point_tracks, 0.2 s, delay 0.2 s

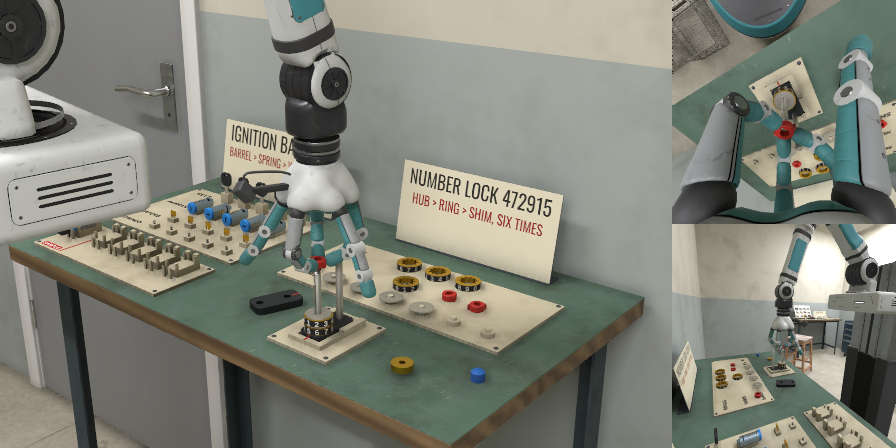R -22 56 1236, 1 94 35, 54 -30 78, 18, tips 0 -17 132, 98 -32 141, 10 14 133, -10 13 133, -95 -31 143. Base. Camera 593, -1 -94 -35
0: (316.5, 179.4, 1.194)
1: (310.2, 270.4, 1.221)
2: (326.1, 260.8, 1.251)
3: (0.000, -0.017, 0.132)
4: (0.098, -0.032, 0.141)
5: (0.010, 0.014, 0.133)
6: (-0.010, 0.013, 0.133)
7: (-0.095, -0.031, 0.143)
base: (0.000, 0.000, 0.000)

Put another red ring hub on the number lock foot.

0: (316.9, 199.3, 1.202)
1: (314.0, 287.1, 1.236)
2: (323.5, 281.1, 1.254)
3: (0.000, -0.014, 0.130)
4: (0.101, -0.033, 0.138)
5: (0.009, 0.010, 0.130)
6: (-0.009, 0.011, 0.132)
7: (-0.094, -0.031, 0.143)
